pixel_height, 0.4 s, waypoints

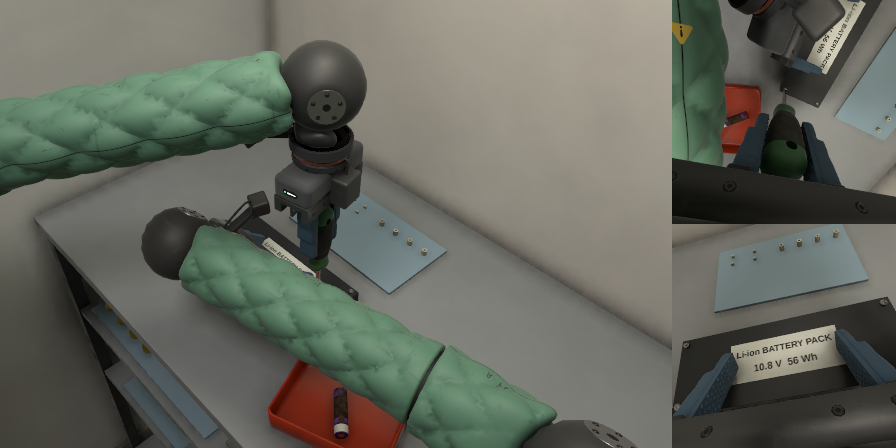R -62 642 632, 53 65 54, 71 0 -70, 100. L -3 502 533, 0 100 0, 55 0 83, 32. Base. Camera 698, 2 67 74, 100 -4 0

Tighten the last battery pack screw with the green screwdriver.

R279260051500500500500 L317239190499607500469 B500500500
